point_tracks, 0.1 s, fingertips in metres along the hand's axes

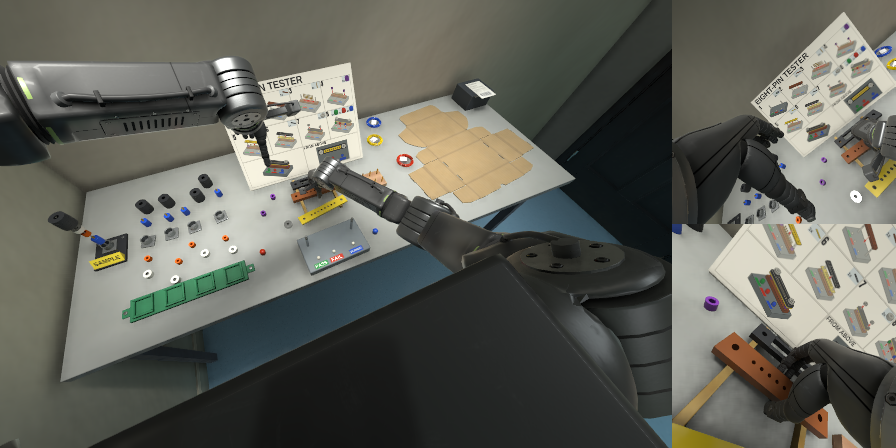R -68 -117 847, 0 51 86, -38 -80 47, 38, tips 13 14 105, 20 65 105, 5 64 105, -9 34 55, -18 33 50. L -165 -169 536, 0 51 86, 40 79 -47, 81, tips 13 10 103, 18 -89 104, 3 -90 105, -11 -90 102, -24 -88 86. Base. Camera 1495, 0 -51 -86
0: (312.9, 164.3, 0.744)
1: (318.4, 195.4, 0.834)
2: (312.6, 183.1, 0.861)
3 thumb: (0.013, 0.014, 0.105)
4 index: (0.020, 0.065, 0.105)
5 middle: (0.005, 0.064, 0.105)
6 ring: (-0.009, 0.034, 0.055)
7 little: (-0.018, 0.033, 0.050)
10: (242.1, 92.9, 0.433)
11: (266.1, 161.2, 0.513)
12: (254.2, 132.0, 0.560)
13 thumb: (0.013, 0.010, 0.103)
14 index: (0.018, -0.089, 0.104)
15 middle: (0.003, -0.090, 0.105)
16 ring: (-0.011, -0.090, 0.102)
17 little: (-0.024, -0.088, 0.086)
base: (0.000, 0.000, 0.000)

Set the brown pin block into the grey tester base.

0: (312.8, 164.2, 0.744)
1: (318.2, 195.2, 0.834)
2: (312.6, 183.2, 0.861)
3 thumb: (0.013, 0.017, 0.105)
4 index: (0.020, 0.062, 0.105)
5 middle: (0.005, 0.062, 0.105)
7 little: (-0.017, 0.033, 0.050)
10: (242.0, 92.9, 0.433)
11: (266.1, 161.2, 0.513)
12: (254.1, 132.0, 0.560)
